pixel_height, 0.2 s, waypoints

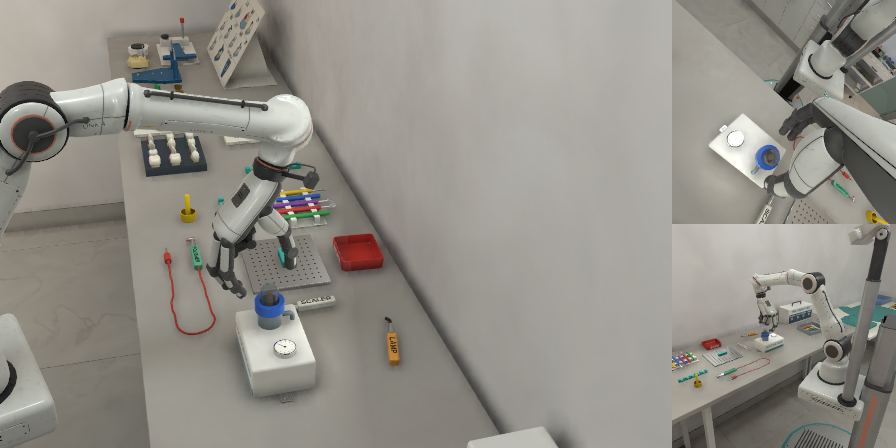R -107 841 1186, 26 96 9, -88 28 -39, 85, tips 21 13 177, 34 119 178, 9 119 178, -14 57 94, -30 56 85. Base. Camera 1028, 2 52 85, 100 -3 0

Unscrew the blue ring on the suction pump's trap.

R263273186500500500497t500503500i500498500m500497500r500500500l499500500 B500500500
